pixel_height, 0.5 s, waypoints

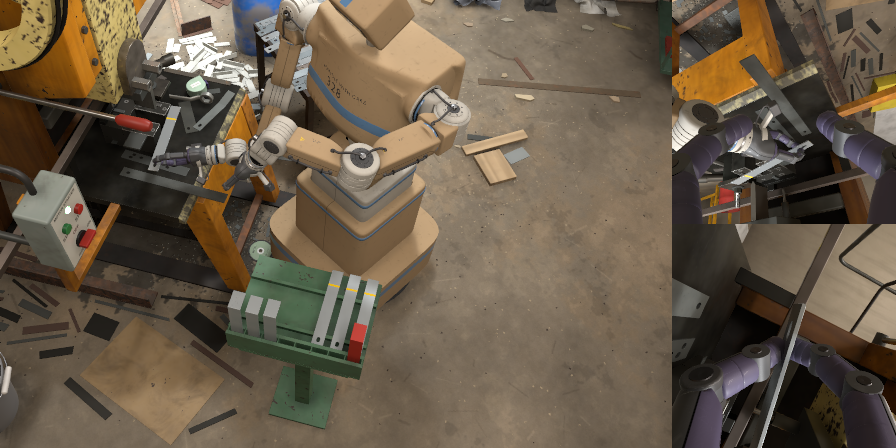R -454 1603 1292, -99 9 -11, -3 -91 -41, 0, tips 0 -6 145, 0 7 146. L -201 1479 1133, -42 88 23, -62 -10 -77, 46, tips 0 32 146, 0 -31 147. Base. Camera 1655, 4 83 56, 100 -5 0

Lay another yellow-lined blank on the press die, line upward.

R155156053488509499500t500526482i500460470 L235180175500500500501t500500500i500500500
